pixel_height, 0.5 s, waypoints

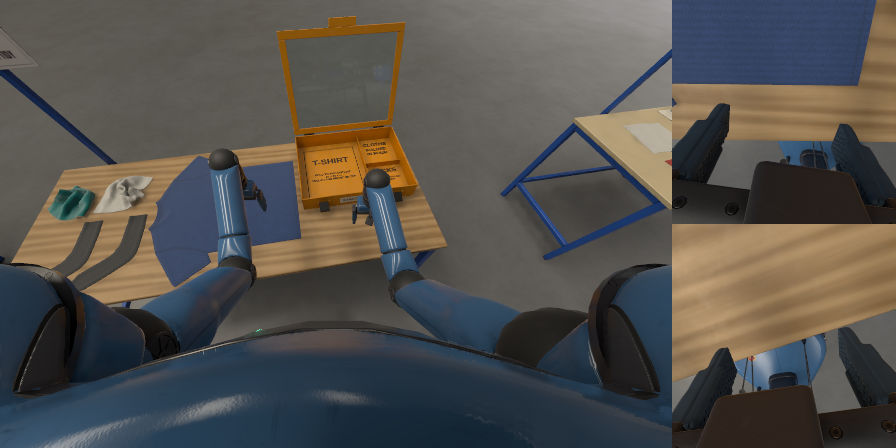R 122 742 446, 0 100 0, 100 0 0, 94. L -317 685 467, 0 100 0, 100 0 0, 94. Base. Head 0 60. Camera 924, 0 87 50, 100 0 0

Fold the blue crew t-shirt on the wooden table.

R367219183500500500500 L249206239 B480627541 E500499
